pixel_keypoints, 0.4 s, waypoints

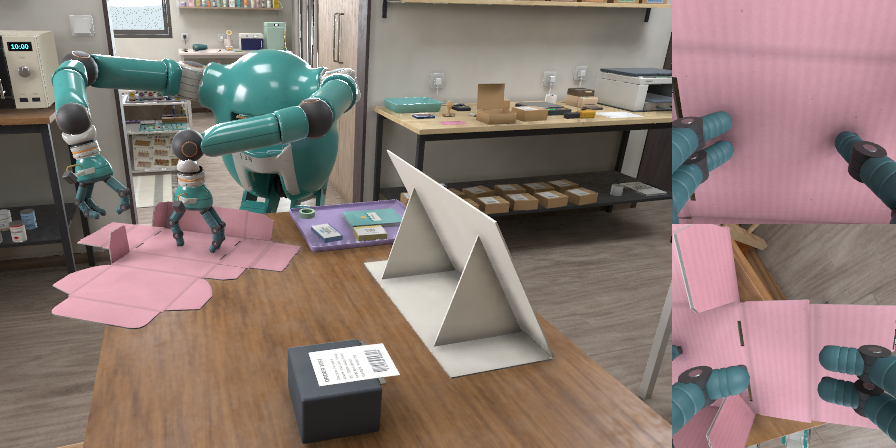R -538 -20 1272, 23 93 29, -94 13 33, 43, tips 0 -30 129, 12 30 130, -12 29 130. L -329 44 1266, -1 93 37, -97 -11 23, 73, tips 0 45 145, 12 -44 146, -12 -44 146. Base. Camera 545, 2 -93 -38

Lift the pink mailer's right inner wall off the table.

R247429546275495546255499546t500500500i500499500m500499501 L357464505343531505381538504t500504501i500502500m500499501 B500500500
